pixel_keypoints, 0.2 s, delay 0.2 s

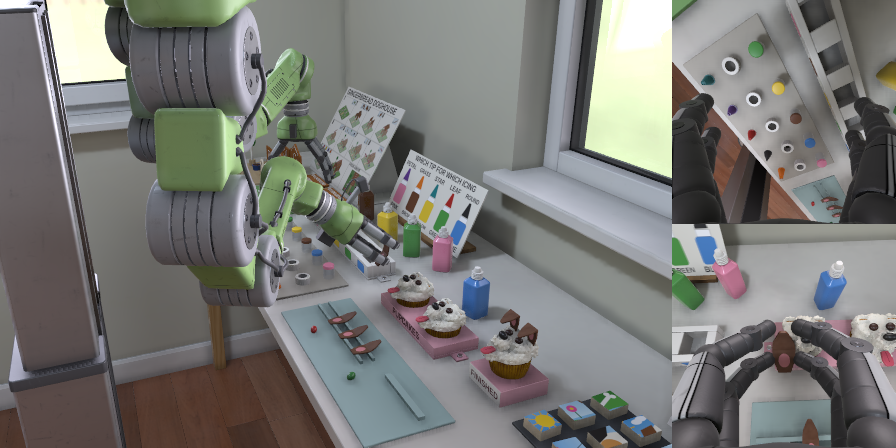R 94 47 1255, 75 47 47, 34 34 -88, 13, tips 18 -15 146, 18 15 146, -18 17 147, -18 -17 147. L -89 -117 1563, 2 93 37, 99 4 -15, 126, tips 18 74 147, 18 -74 147, -18 -74 147, -18 74 147. Base. Camera 639, -2 -93 -37

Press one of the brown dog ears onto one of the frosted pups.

R512523512564528506573538502t500500500i500500500m500487495r500514494 L460353500 B500500500
